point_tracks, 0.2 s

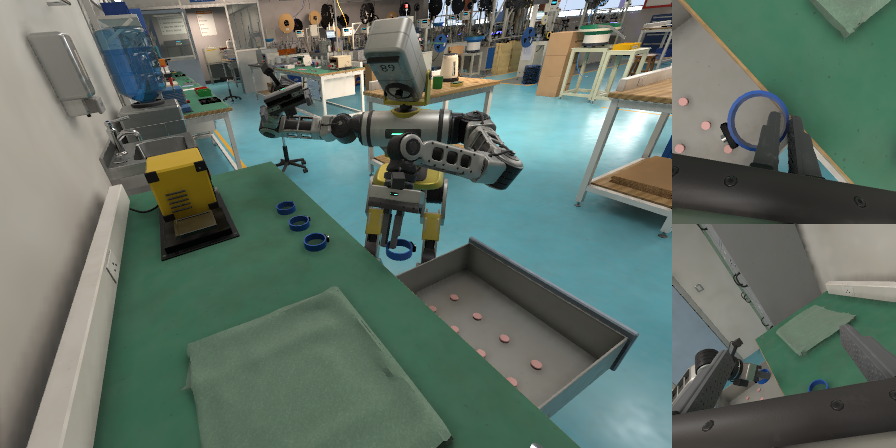R -128 -293 785, 13 59 -79, -94 33 9, 110. L 118 41 687, -15 98 9, -89 -17 43, 10. Camera 663, -8 -85 -52
0: (284.8, 95.7, 0.880)
1: (308.7, 98.9, 0.779)
2: (261.5, 117.3, 0.791)
10: (397.0, 187.8, 0.676)
11: (381.6, 240.0, 0.693)
12: (394.4, 242.7, 0.680)

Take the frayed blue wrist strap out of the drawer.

0: (288.6, 102.3, 0.872)
1: (314.5, 109.3, 0.776)
2: (266.5, 126.7, 0.785)
10: (389.2, 184.8, 0.669)
11: (373.1, 237.1, 0.688)
12: (381.3, 239.4, 0.678)
